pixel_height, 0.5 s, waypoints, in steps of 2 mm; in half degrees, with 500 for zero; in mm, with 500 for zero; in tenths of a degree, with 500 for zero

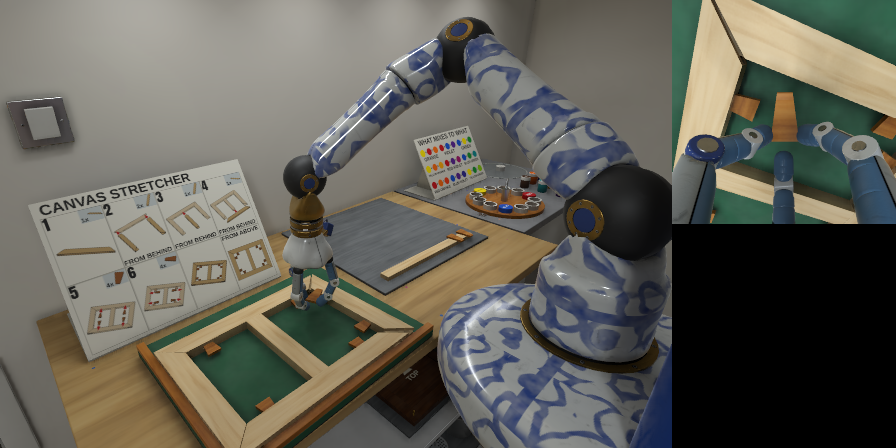R -63 466 660, -2 100 0, 60 1 -80, 21, tips 0 -20 147, 18 11 147, -13 7 144. Base. Camera 1325, -1 42 91, 100 2 0

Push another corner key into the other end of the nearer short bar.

R312308417501501498485t500504499i496494498m500501500 B500500500
